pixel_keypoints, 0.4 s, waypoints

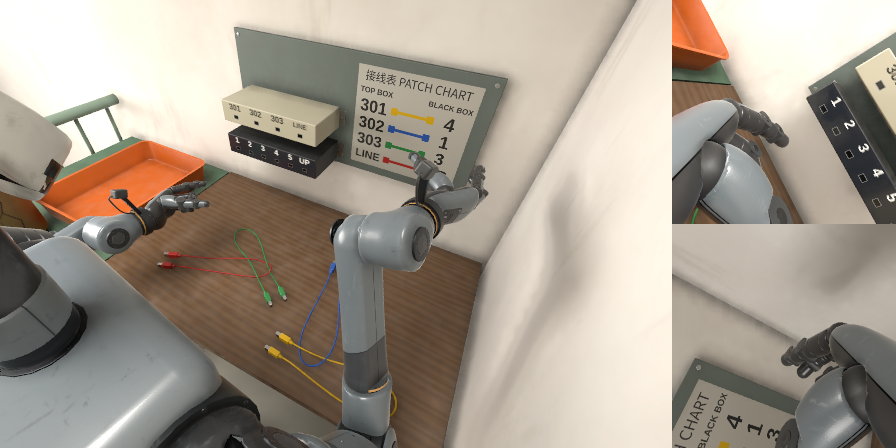R 193 -98 557, 5 -69 72, 96 24 16, 96, tips 17 -13 122, 29 106 123, 6 107 125, -18 107 121. L -343 -74 819, 92 -19 34, 39 45 -81, 65, tips 17 10 123, 28 -99 125, 6 -44 75, -13 -40 67. Base. Camera 733, 5 -73 -68

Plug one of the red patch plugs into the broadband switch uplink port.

R625483500t500500500 L321466518371464522373459501t500480501i498522501m500500501r500500500 B500500500
